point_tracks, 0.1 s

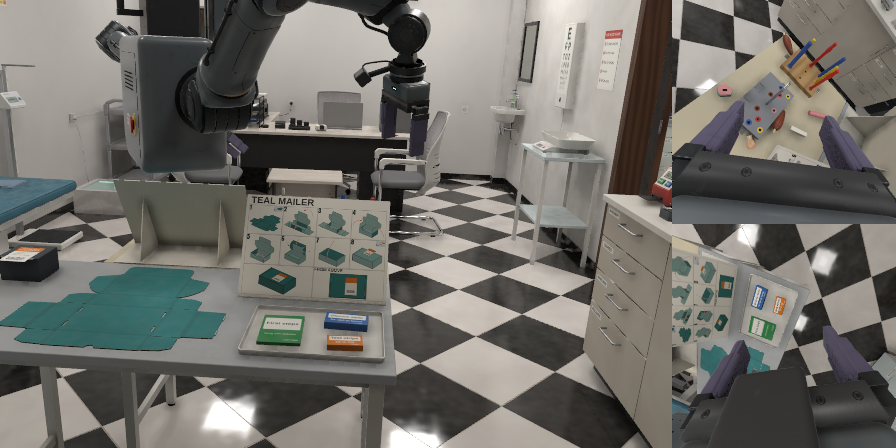R 130 -165 1154, -1 87 49, 44 45 -78, 94. L -343 -258 2074, 73 62 30, 43 -7 -90, 94. Base. Camera 681, 4 -96 -28
0: (405.2, 79.2, 1.095)
1: (386.5, 130.1, 1.198)
2: (416.8, 149.5, 1.109)
10: (211.4, 127.8, 2.038)
11: (242.8, 147.4, 2.023)
12: (233.8, 153.1, 2.126)
base: (0.000, 0.000, 0.000)

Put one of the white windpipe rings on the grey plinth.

0: (405.2, 79.1, 1.095)
1: (386.5, 130.0, 1.198)
2: (416.9, 149.4, 1.109)
10: (201.4, 125.8, 2.051)
11: (233.2, 147.4, 2.061)
12: (219.3, 150.3, 2.153)
